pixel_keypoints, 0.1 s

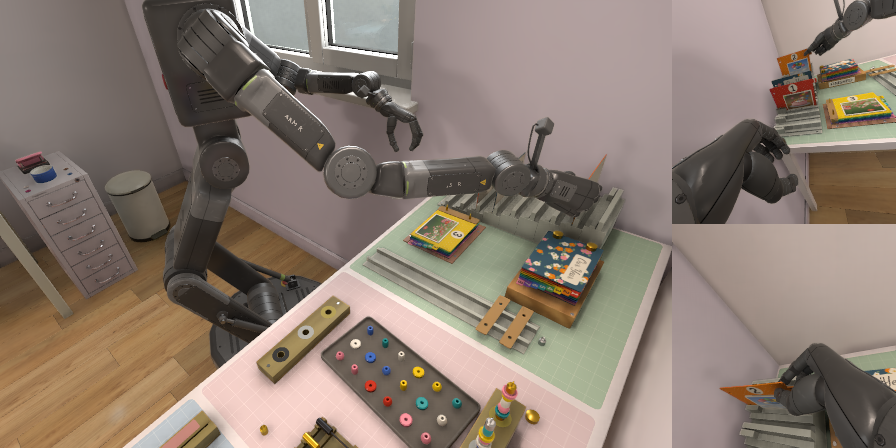R 533 -79 817, 67 -8 73, 68 46 -57, 0, tips 15 40 124, 17 52 125, 7 44 66, -10 40 59, -21 40 53. L 206 -233 1157, 12 96 26, -92 1 39, 31, tips 15 -24 124, 21 -70 125, 4 -69 125, -12 -70 122, -28 -72 109. Base. Camera 644, -7 -79 -60

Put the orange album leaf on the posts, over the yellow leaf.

R737433486743430489756437485t502510497i502490496m500500497r500501498l500501498 L564322500i500500500m500500500l500500500 B500500500
